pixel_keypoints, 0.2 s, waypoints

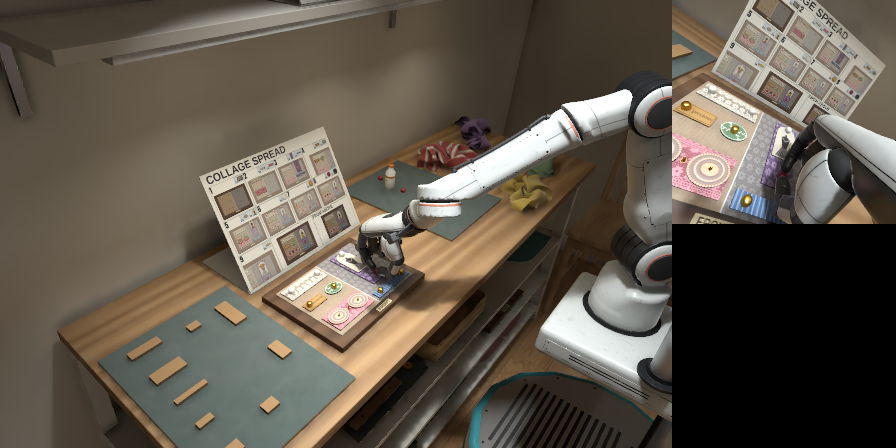R 101 117 1213, -3 84 54, -64 -43 64, 0, tips 25 51 154, 26 81 157, 9 64 90, -15 61 80, -31 59 72. Base. Camera 790, 3 -84 -54

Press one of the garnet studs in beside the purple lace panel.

R543511501544576499536568503t500504498i501495498m500501500r501500499l501500500 B500500500
